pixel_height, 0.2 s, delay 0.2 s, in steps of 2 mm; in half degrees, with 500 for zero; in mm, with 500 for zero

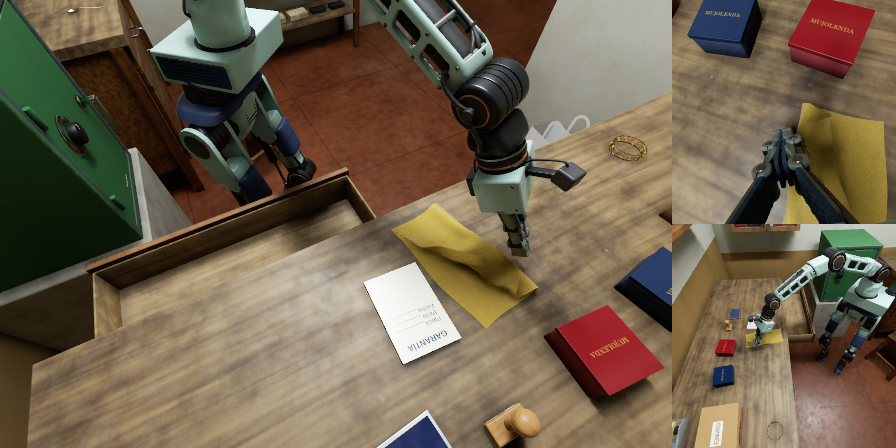R 296 484 279, 42 87 -26, -50 -2 -87, 0. Camera 1418, -3 82 57, 100 4 0

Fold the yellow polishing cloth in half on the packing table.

R493242464501471500500
